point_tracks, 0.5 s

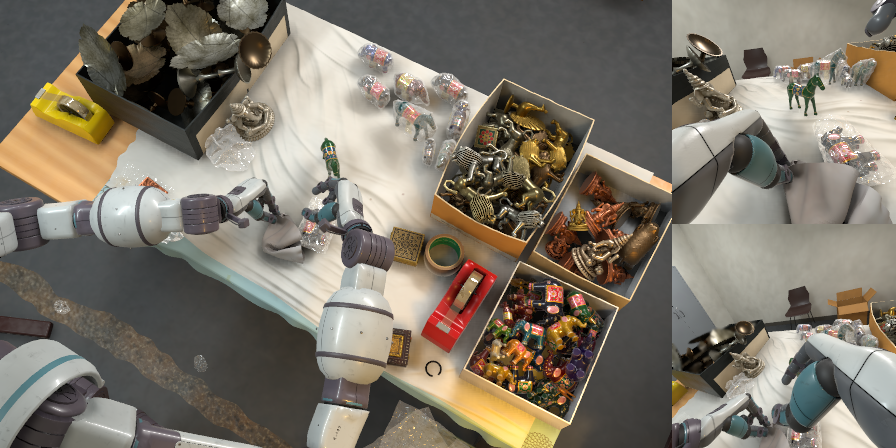R -50 -51 1616, -66 1 75, 40 -84 36, 21, tips 21 30 153, 23 87 155, 9 54 93. L -162 -25 1817, 43 45 78, -27 89 -36, 0, tips 21 -48 155, 25 -66 155, 9 -56 79. Camera 1680, -4 -39 -92
0: (348.7, 198.9, 1.526)
1: (309.1, 208.0, 1.609)
2: (316.6, 193.1, 1.624)
3: (0.021, 0.030, 0.153)
4: (0.023, 0.087, 0.155)
5: (0.009, 0.054, 0.093)
10: (246.5, 190.3, 1.723)
11: (270.2, 216.7, 1.813)
12: (272.6, 209.8, 1.820)
13: (0.021, -0.048, 0.155)
14: (0.025, -0.066, 0.155)
15: (0.009, -0.056, 0.079)

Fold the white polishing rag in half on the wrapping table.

0: (348.7, 198.9, 1.526)
1: (309.2, 207.9, 1.609)
2: (316.6, 193.2, 1.624)
4: (0.023, 0.086, 0.155)
10: (240.5, 182.4, 1.675)
11: (265.1, 209.9, 1.765)
12: (267.6, 202.8, 1.773)
13: (0.023, -0.069, 0.148)
14: (0.028, -0.049, 0.150)
